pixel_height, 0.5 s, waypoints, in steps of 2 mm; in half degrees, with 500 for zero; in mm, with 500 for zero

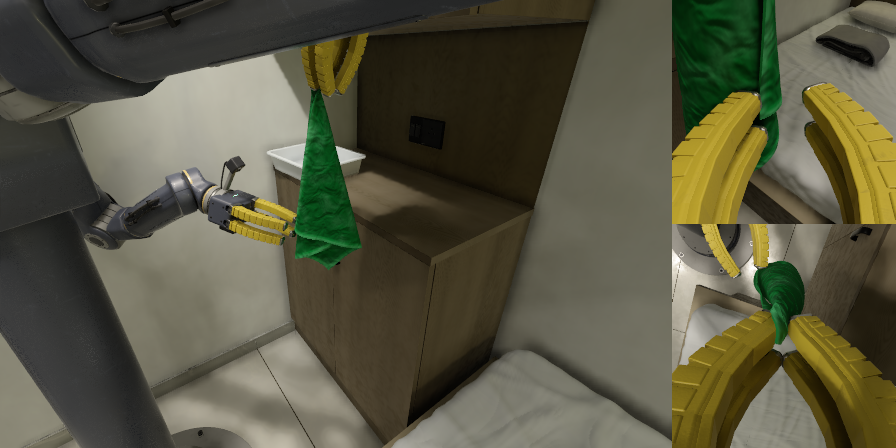R -17 58 570, -21 96 18, 66 0 75, 0. L -98 307 554, 91 21 -36, -32 -22 -92, 29. Camera 1260, -1 47 88, 100 2 0

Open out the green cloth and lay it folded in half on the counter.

R325089601500500500501 L277224476500500500515
